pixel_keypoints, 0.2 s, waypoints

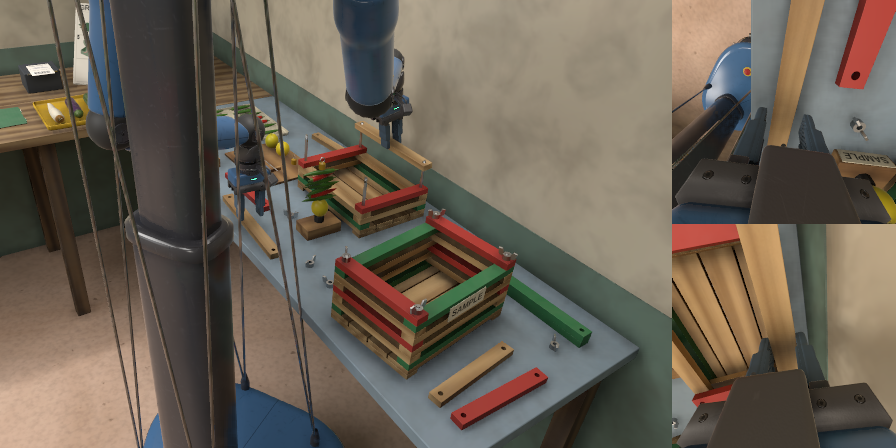R 151 -228 1602, 8 79 61, 82 -40 41, 29. L -217 -30 1478, -7 83 55, 86 -23 46, 42. Base. Camera 843, 7 -83 -55

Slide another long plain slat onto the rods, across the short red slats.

R552323505551383509556380501 L413422503 B500500500
